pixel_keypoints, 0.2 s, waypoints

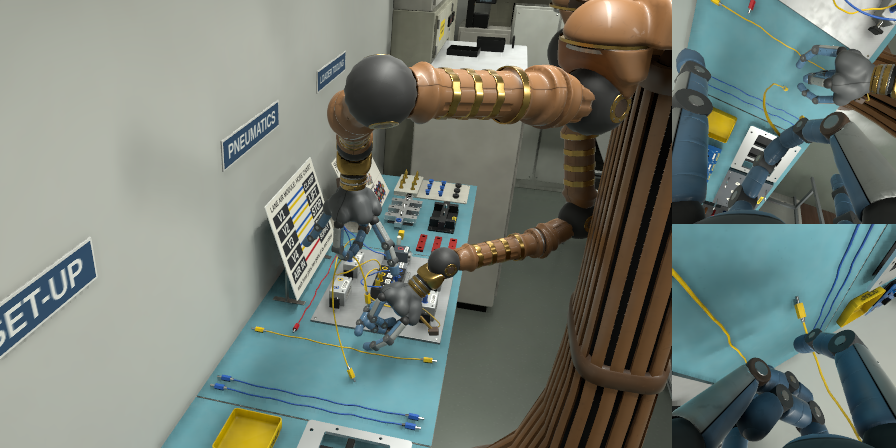R 75 296 1629, -72 69 7, -61 -58 -53, 0, tips 0 29 136, 30 0 179, 0 -24 91, -30 0 179. L 34 76 1474, -2 90 44, 53 -37 77, 0, tips 0 7 164, 124 0 174, 0 -7 163, -116 0 177. Base. Camera 1071, 2 -90 -44

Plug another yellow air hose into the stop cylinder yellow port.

R561621500t500508482i500500500m500502512r501500500 L515478500t500479479i506500496m500531468r500500500 B500500500
